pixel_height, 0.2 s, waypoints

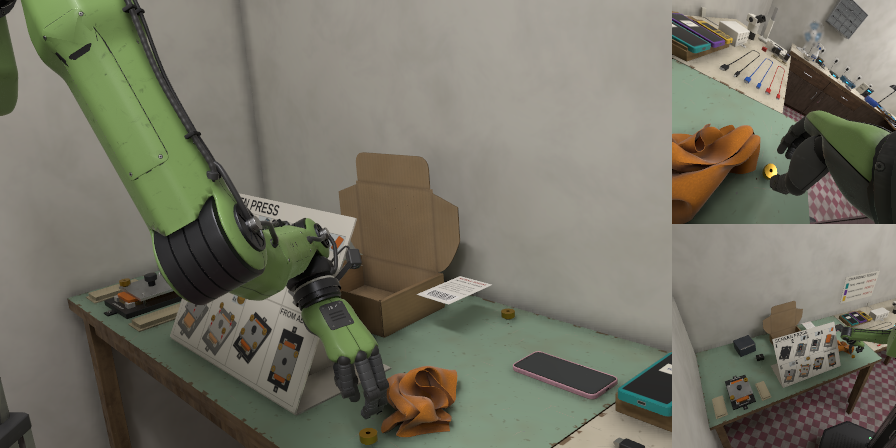R -13 468 832, 4 100 -2, 45 -3 -89, 33, tips 15 23 125, 24 71 126, 7 71 125, -10 40 66. Base. Camera 528, -3 26 97, 99 10 0

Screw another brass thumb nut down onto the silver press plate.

R364403056500500500501t500500500i500500500m500501500r500500500 B500500500
